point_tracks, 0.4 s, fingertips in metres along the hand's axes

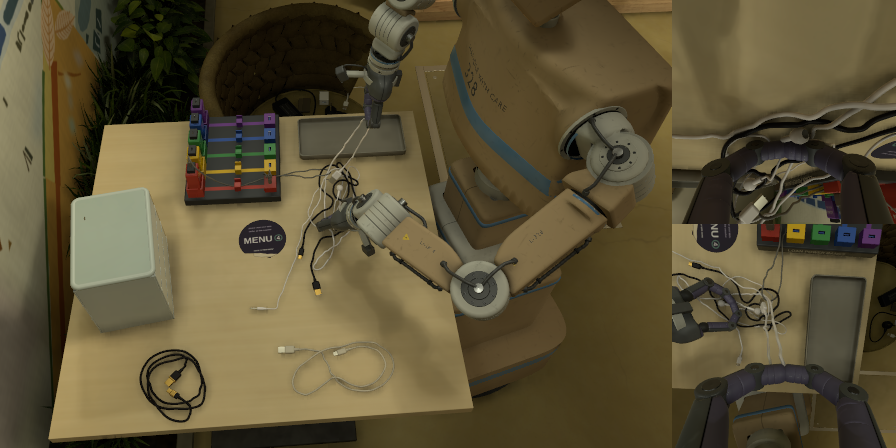R 66 -213 1299, -15 57 81, -9 -82 56, 0, tips 0 -4 129, 0 5 131. L -4 -15 1378, -34 2 94, -85 43 -31, 0, tips 0 6 129, 0 -3 130. Base. Camera 1124, 1 -57 -82
0: (379.0, 75.2, 1.203)
1: (367.5, 123.1, 1.294)
2: (366.3, 116.0, 1.305)
3 thumb: (0.000, -0.004, 0.129)
4 index: (0.000, 0.005, 0.131)
10: (353.1, 214.2, 1.265)
11: (329.2, 218.0, 1.375)
12: (337.0, 214.1, 1.382)
13 thumb: (0.000, 0.006, 0.129)
14 index: (0.000, -0.003, 0.130)
base: (0.000, 0.000, 0.000)

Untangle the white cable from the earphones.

0: (374.4, 73.4, 1.212)
1: (367.8, 121.7, 1.304)
2: (362.3, 115.5, 1.313)
3 thumb: (0.000, 0.017, 0.111)
4 index: (0.000, -0.027, 0.099)
10: (353.1, 214.4, 1.266)
11: (329.3, 218.1, 1.376)
12: (337.1, 214.3, 1.382)
13 thumb: (0.000, -0.018, 0.108)
14 index: (0.000, 0.031, 0.094)
